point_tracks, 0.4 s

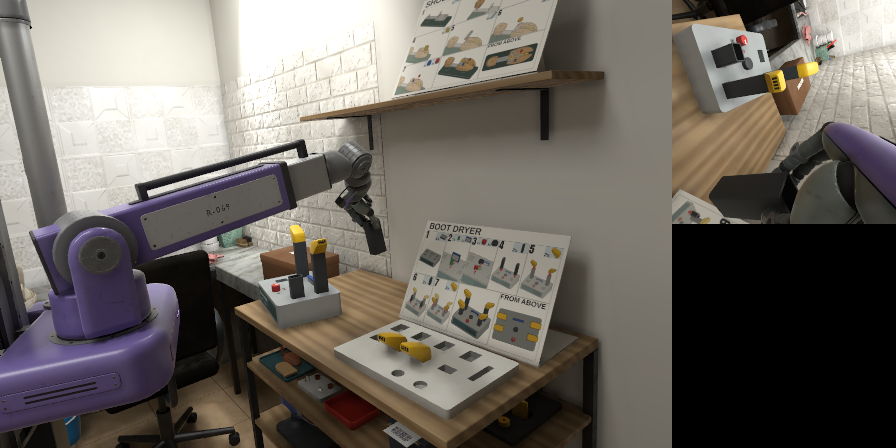R 92 2 1181, 59 71 39, -51 -4 86, 25, tips 15 27 122, 24 67 123, 6 67 123, -8 29 64, -17 31 56. Camera 529, -9 -98 -19
0: (343.4, 190.4, 1.134)
1: (374.7, 224.0, 1.161)
2: (364.9, 223.3, 1.200)
3: (0.015, 0.027, 0.122)
4: (0.024, 0.067, 0.123)
5: (0.006, 0.067, 0.123)
6: (-0.008, 0.029, 0.064)
7: (-0.017, 0.031, 0.056)

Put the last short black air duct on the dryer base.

0: (316.3, 174.4, 1.190)
1: (346.0, 206.2, 1.223)
2: (340.7, 205.7, 1.249)
3: (0.016, 0.042, 0.117)
4: (0.023, 0.059, 0.121)
5: (0.006, 0.059, 0.120)
6: (-0.008, 0.029, 0.063)
7: (-0.017, 0.031, 0.057)
